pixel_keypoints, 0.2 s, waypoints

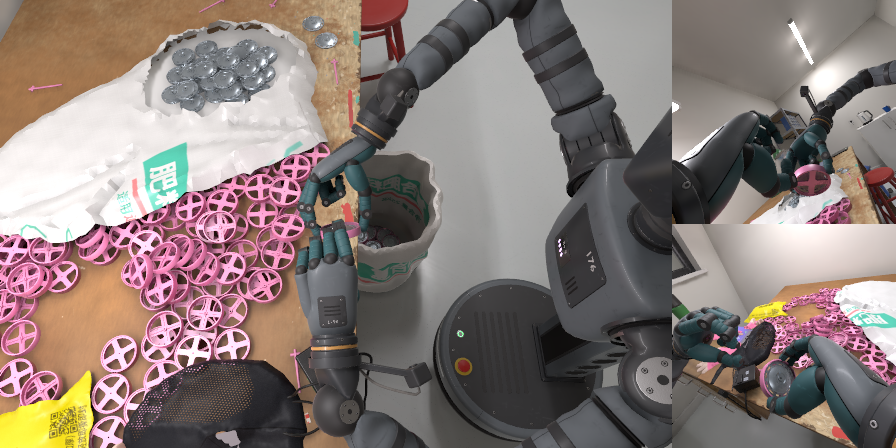R 5 2 688, 9 97 22, -100 8 4, 57, tips 15 9 124, 24 81 125, 6 82 125, -10 42 56, -22 42 50. L 5 19 619, -3 -64 76, 8 76 64, 14, tips 17 -26 106, 17 -67 107, 6 -44 74, -10 -40 66, -22 -39 59. Camera 1511, -6 -46 -88

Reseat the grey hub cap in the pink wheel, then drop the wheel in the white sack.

R495385500522498500483502500t502533494i498483498m500483496r499500501l500500500 L497610514501534519499503518t500500500i500500500m500500500r500500501l500500501
